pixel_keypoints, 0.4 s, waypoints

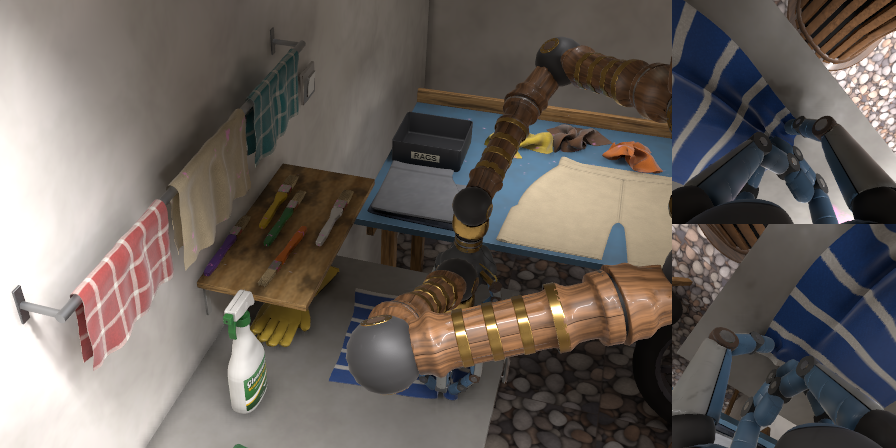R 285 190 1900, 1 81 59, -95 -18 26, 48, tips 0 -32 175, -27 0 110, 0 36 178, 15 0 140. L 225 331 1709, 1 81 59, 95 18 -27, 20, tips 0 15 178, -27 0 110, 0 -25 178, 12 0 140. Base. Camera 2206, -1 -81 -59

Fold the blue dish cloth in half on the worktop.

R628563501640628500608619501t500500500i501500503m500501501r506500490 L612678501612742503602739499t500487495i501500504m500511498r506500489 B500500500
